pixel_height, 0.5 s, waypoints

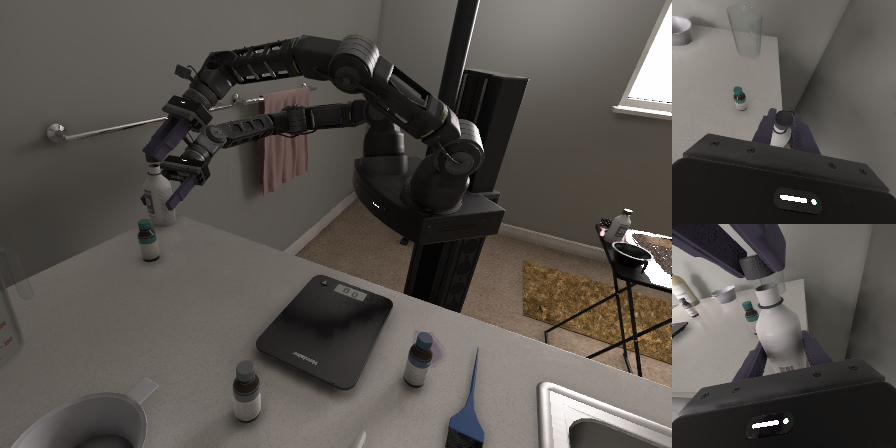R -393 396 767, -23 34 -91, -97 0 24, 56. L -389 278 777, -47 64 -61, -79 0 61, 28. Camera 456, 4 48 88, 100 -8 0

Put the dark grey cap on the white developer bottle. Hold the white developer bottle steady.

R158200059500500500490 L155156169500500500472
